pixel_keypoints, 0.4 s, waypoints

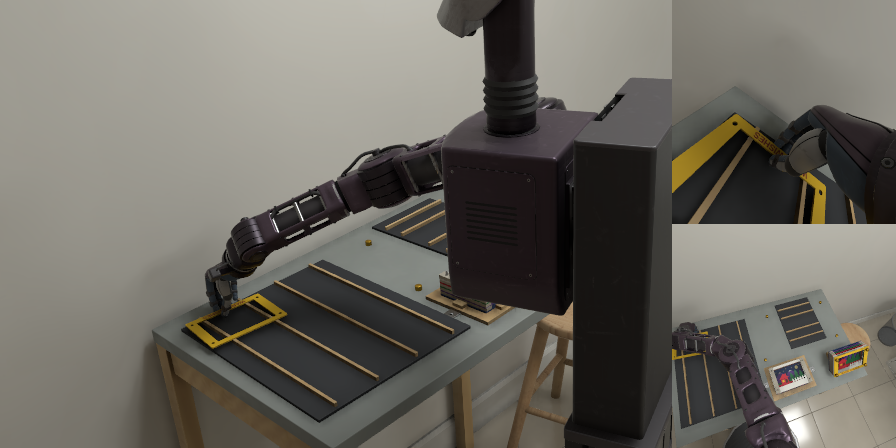R -219 161 1649, -1 91 41, -64 -32 70, 10, tips 13 27 105, 17 49 106, 3 49 106, -11 47 102, -23 45 92. Base. Camera 834, -11 -90 -42

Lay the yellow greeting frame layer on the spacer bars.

R380526494386614497380608493t501514495i500492497m500497498r500499500l500500500 B500500500
